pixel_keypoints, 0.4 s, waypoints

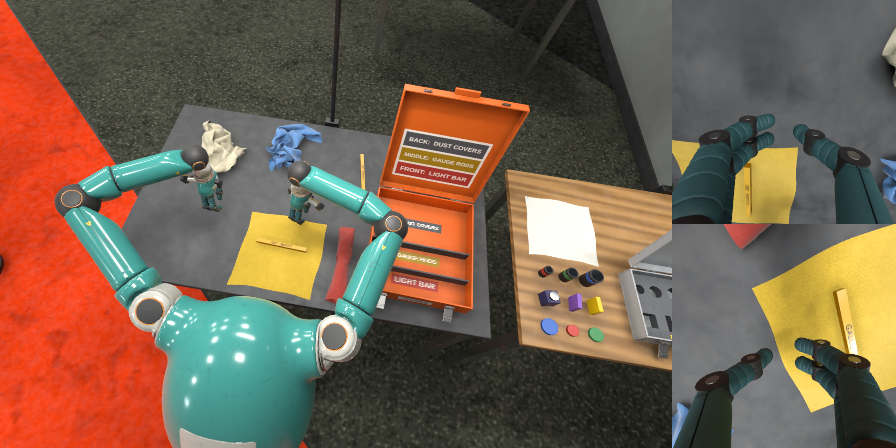R -115 -34 1191, -5 47 88, -49 76 -43, 24, tips 0 -21 146, 12 20 147, -12 20 147. L -403 -77 1172, -4 46 89, 16 -87 46, 20, tips 0 19 146, 12 -18 146, -12 -18 147. Base. Camera 1124, 5 -46 -89

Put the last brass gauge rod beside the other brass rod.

R465457499470476501462493497t500500500m500500500 L371435498382459497379470501t500501500i500500500m500500500 B520500499
